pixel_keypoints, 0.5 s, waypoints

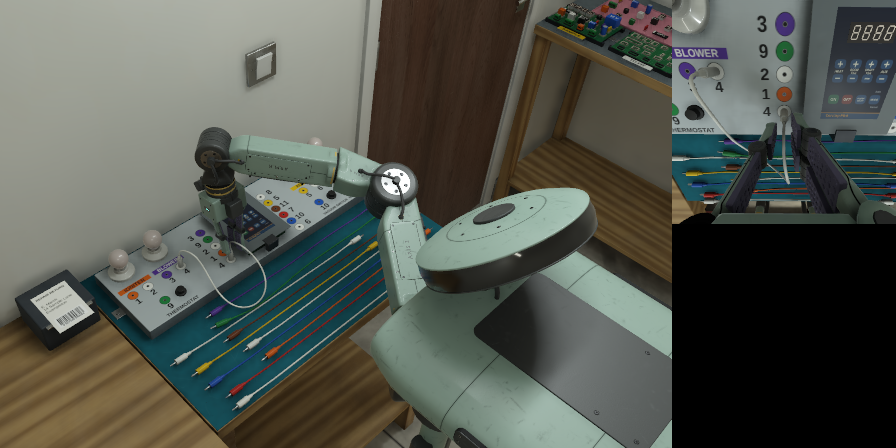R -230 42 1602, 5 77 64, 70 -48 53, 18. Base. Camera 2112, 5 -71 -70

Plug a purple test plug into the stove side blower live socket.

R385452455388525458399510461 B500500500
